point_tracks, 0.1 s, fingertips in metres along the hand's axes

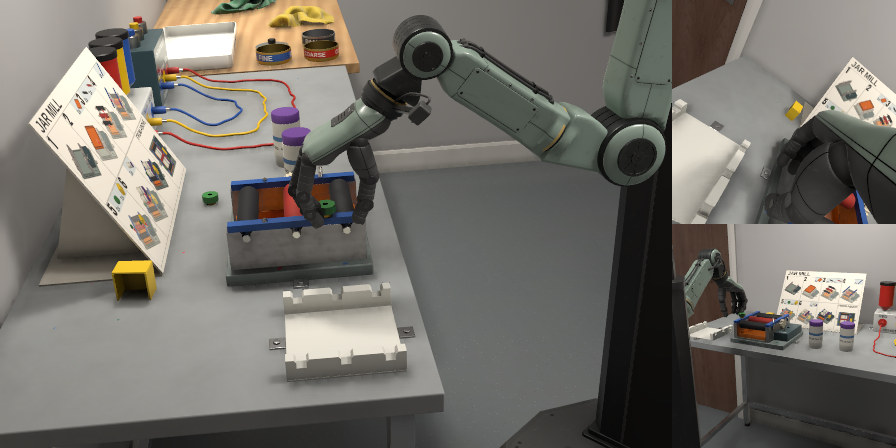R 3 -15 1195, 5 89 45, -100 4 3, 39, tips 20 27 149, 27 85 150, 5 85 150, -15 90 146. Base. Camera 646, -5 -89 -45
0: (332.5, 133.4, 1.141)
1: (357.5, 211.5, 1.195)
2: (316.1, 213.2, 1.196)
3 thumb: (0.020, 0.027, 0.149)
4 index: (0.027, 0.085, 0.150)
5 middle: (0.005, 0.085, 0.150)
6 ring: (-0.015, 0.090, 0.146)
base: (0.000, 0.000, 0.000)

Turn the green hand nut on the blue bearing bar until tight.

0: (332.3, 127.5, 1.167)
1: (357.5, 204.1, 1.220)
2: (316.8, 206.0, 1.222)
3 thumb: (0.019, 0.027, 0.149)
6 ring: (-0.016, 0.085, 0.145)
base: (0.000, 0.000, -0.001)
